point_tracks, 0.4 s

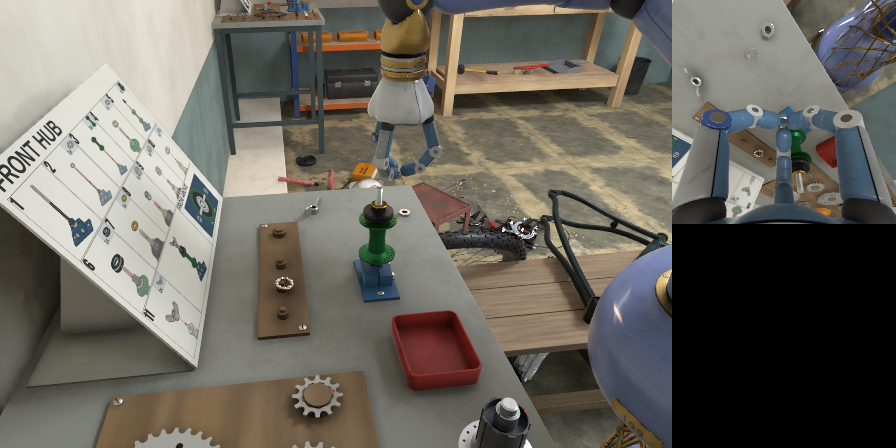R 93 -75 736, 2 85 52, 46 46 -76, 10, tips 0 -14 132, 10 6 132, -12 6 132. Base. Camera 451, -1 -85 -53
0: (400.3, 95.8, 0.673)
1: (390.9, 170.3, 0.747)
2: (401.8, 177.8, 0.724)
3: (0.000, -0.014, 0.132)
4: (0.010, 0.006, 0.132)
5: (-0.012, 0.006, 0.132)
base: (0.000, 0.000, 0.000)

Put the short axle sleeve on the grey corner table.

0: (397.8, 154.0, 0.719)
1: (388.0, 221.3, 0.786)
2: (399.7, 223.9, 0.779)
3: (0.000, -0.011, 0.130)
4: (0.006, 0.003, 0.129)
5: (-0.008, 0.004, 0.129)
